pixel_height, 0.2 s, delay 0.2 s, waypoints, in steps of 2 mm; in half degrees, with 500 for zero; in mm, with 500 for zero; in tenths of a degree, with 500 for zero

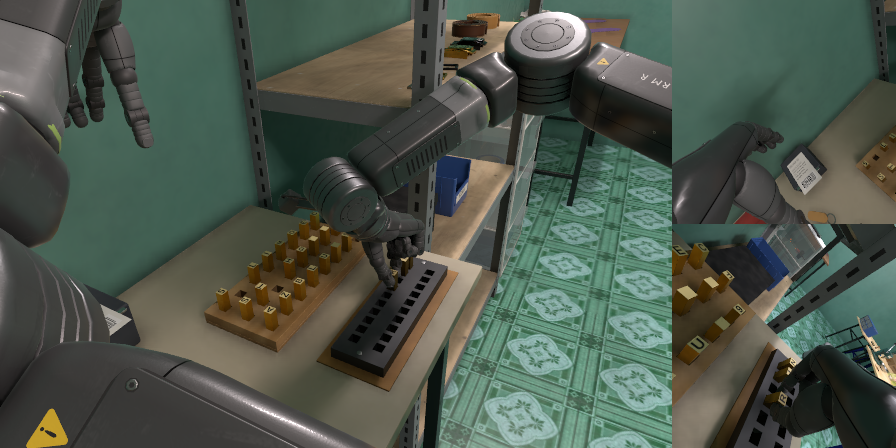R 68 456 601, 18 98 -5, 51 -5 86, 3, tips 15 33 124, 16 57 126, 7 45 63, -10 43 56, -22 42 51. L -228 150 463, 0 100 0, 73 0 -68, 96, tips 15 12 123, 21 -106 124, 4 -106 125, -13 -107 122, -28 -104 102. Base. Camera 1283, -2 51 86, 100 5 0

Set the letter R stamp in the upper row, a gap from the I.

R392266420499500500505t500497500i500503500m500500500r500500500l501499501 L113122566500500500500 B500500500
